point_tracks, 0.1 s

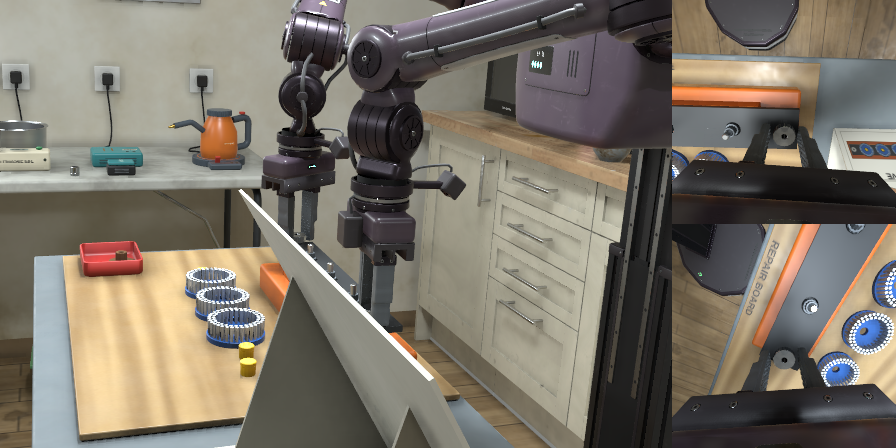R -58 15 1279, -5 97 25, -65 16 -75, 35. L 44 97 988, -5 97 25, 26 25 -93, 35. Base. Camera 435, 5 -97 -25
0: (299.1, 153.8, 1.249)
1: (308.5, 230.0, 1.300)
2: (283.4, 236.3, 1.259)
10: (379.5, 206.0, 0.958)
11: (380.3, 315.7, 0.962)
12: (365.9, 299.3, 1.013)
base: (0.000, 0.000, 0.000)

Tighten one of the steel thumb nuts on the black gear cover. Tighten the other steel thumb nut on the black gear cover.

0: (299.1, 153.7, 1.249)
1: (302.4, 230.5, 1.295)
2: (289.4, 235.6, 1.263)
10: (379.6, 205.7, 0.958)
11: (381.0, 312.4, 0.971)
12: (365.4, 301.8, 1.003)
